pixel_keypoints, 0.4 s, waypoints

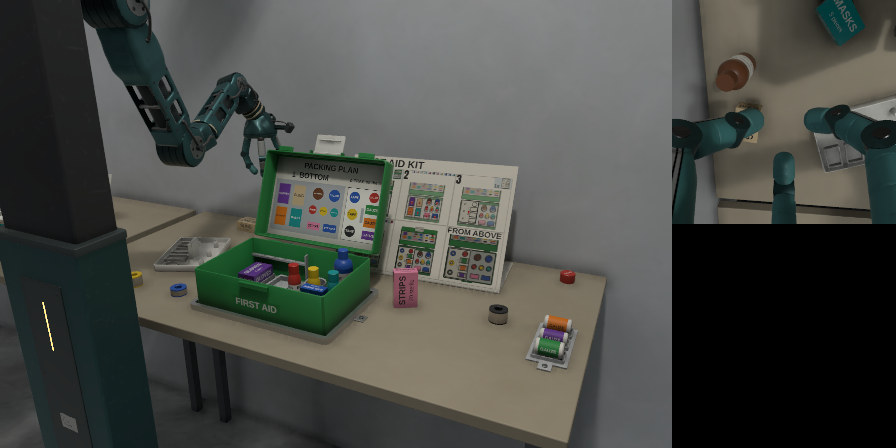R -203 -152 1598, 4 95 32, -79 23 -57, 37, tips 0 -27 152, 23 13 152, -23 13 152. Base. Camera 1391, -3 -94 -33

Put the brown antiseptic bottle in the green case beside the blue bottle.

R440370543451428546434434540t500500500i500500500m500500500 B500500500
